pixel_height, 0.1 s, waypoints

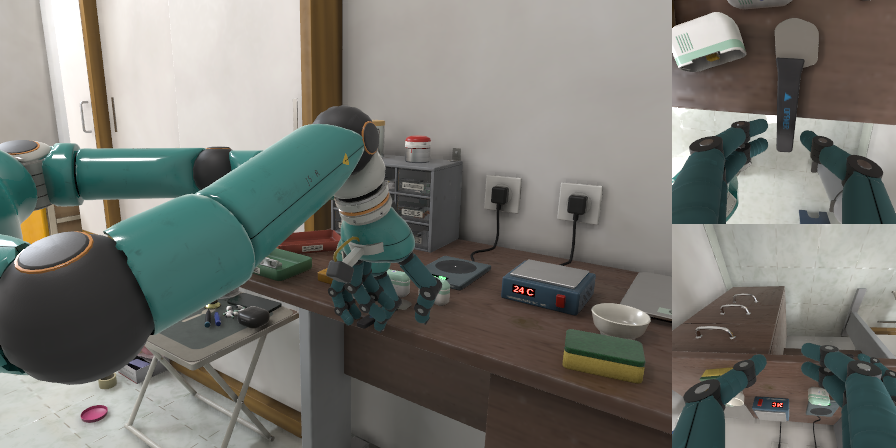R 80 263 588, 31 92 25, -78 10 61, 38, tips 0 -28 145, 12 27 146, -12 27 147. L 46 353 755, 5 99 11, 80 3 -60, 35, tips 0 26 145, 12 -26 147, -12 -25 146. Camera 365, 0 25 97, 100 0 0

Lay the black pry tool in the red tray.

R400308102500500501501t500499500i500500500m500500500 L364316012500500500490t500496500i500506499m500504500
